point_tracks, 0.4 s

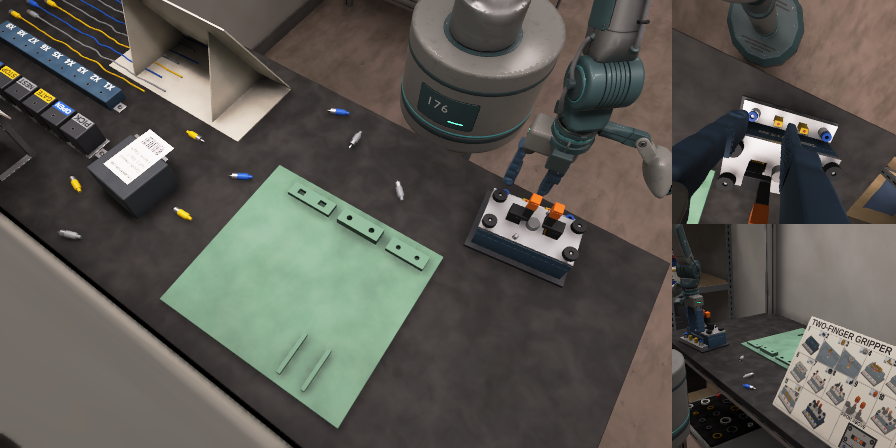R 372 -67 854, 3 52 86, 89 38 -26, 44. Base. Camera 810, -1 -49 -87
0: (564.3, 142.8, 0.751)
1: (521.1, 180.1, 0.862)
2: (556.3, 192.7, 0.846)
base: (0.000, 0.000, 0.000)

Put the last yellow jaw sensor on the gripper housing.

0: (586.9, 108.9, 0.682)
1: (535.2, 153.4, 0.794)
2: (577.1, 167.7, 0.776)
